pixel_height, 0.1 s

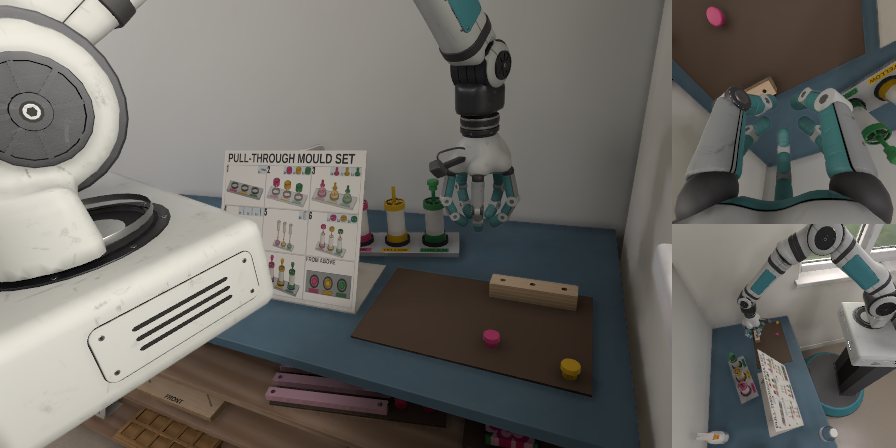R 207 340 683, 0 100 0, 33 0 95, 38, tips 0 -27 146, 25 -8 146, 16 22 146, -16 21 147, -25 -8 146. Base. Camera 495, -6 42 90, 99 13 0

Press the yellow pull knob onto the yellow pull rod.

R494237137500505500499t500500500i500500500m500500500r500500500l500500500 B500500500
